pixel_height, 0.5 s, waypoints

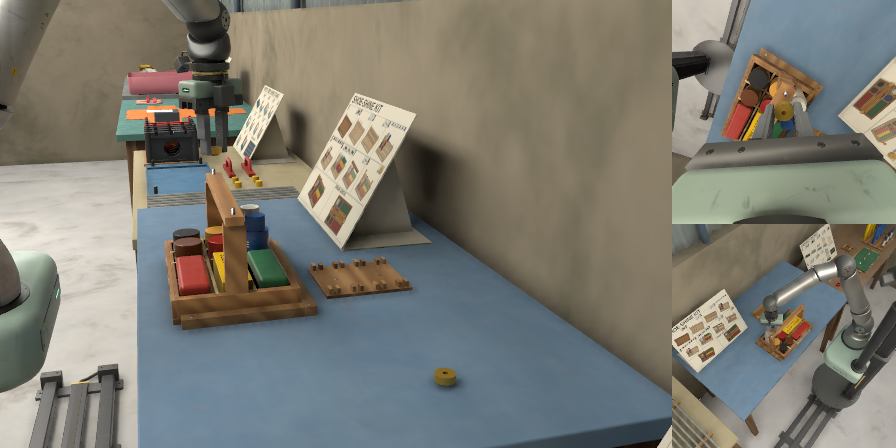R -223 224 1264, 0 100 0, 64 0 77, 27. Base. Camera 441, 0 28 96, 100 0 0

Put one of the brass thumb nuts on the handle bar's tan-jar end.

R211145217501495499474 B500500500
